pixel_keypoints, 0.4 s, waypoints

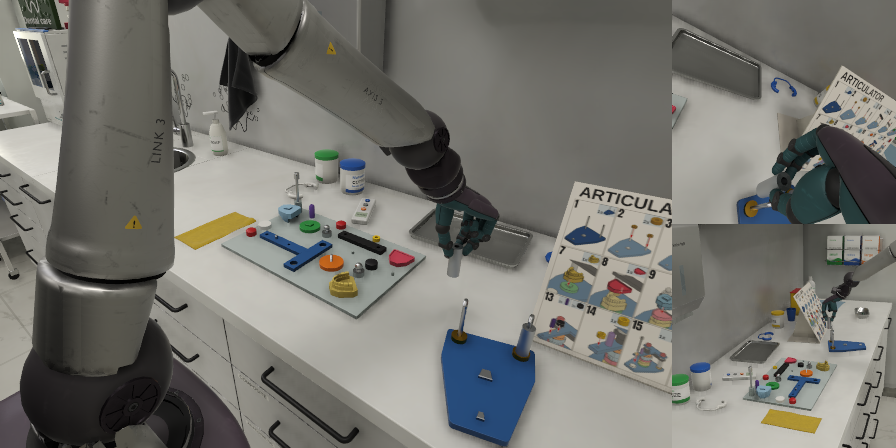R 201 40 679, 1 88 48, 89 -23 40, 14, tips 14 33 124, 24 61 125, 6 62 125, -10 42 59, -22 40 53. Base. Camera 549, -1 -88 -48

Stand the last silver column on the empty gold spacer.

R647454456630557463639552456t500504499i500498500m500498499r500500500l500500501 B500500500
